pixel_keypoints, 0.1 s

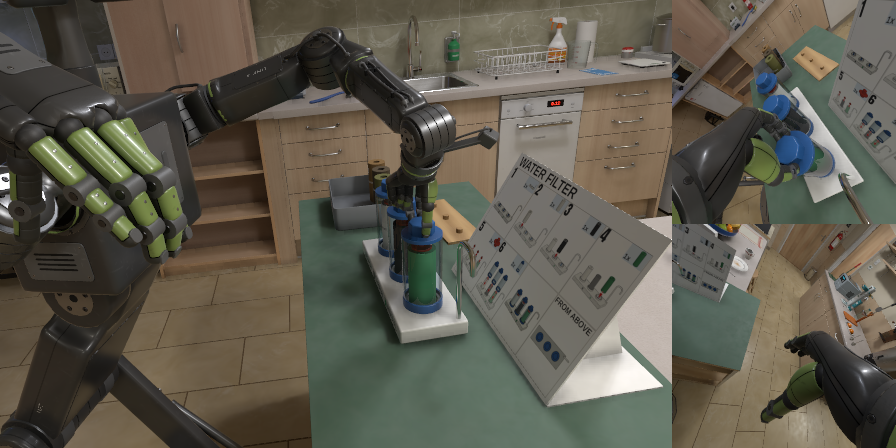R -167 4 342, 8 90 42, 98 1 -21, 96, tips 15 -12 123, 21 106 124, 4 106 125, -13 107 122, -28 104 102. L 154 -2 888, 9 91 41, 13 40 -91, 42, tips 16 -17 124, 24 -74 125, 6 -73 125, -10 -40 66, -22 -39 60. Base. Camera 595, -9 -90 -42

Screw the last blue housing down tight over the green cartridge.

R205238501194506500338508500 L582402501582504511585489491t502467490i498517495m500515494r500500498l501500498 B500500500
